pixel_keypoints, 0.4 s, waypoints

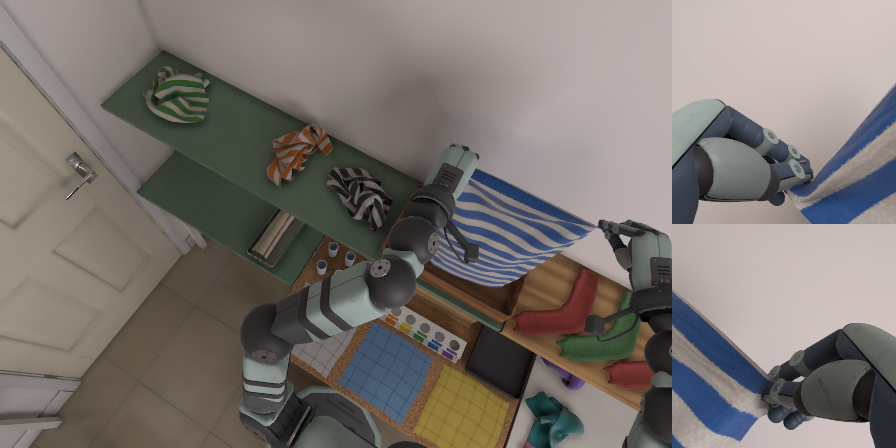R 436 10 617, -6 -43 90, 11 -90 -43, 0, tips 14 43 104, 20 48 107, 4 34 102, -11 38 102. L 220 -104 653, 38 -30 87, -33 84 43, 0, tips 16 -38 105, 18 -45 106, 3 -37 105, -10 -38 102. Base. Camera 1431, 6 -42 -91

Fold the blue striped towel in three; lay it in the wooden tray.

R831569500766516500771500500t503527484i495474488m500497498r500500500 L620428500t501470483i498522490m501508495r500500500 B500500500
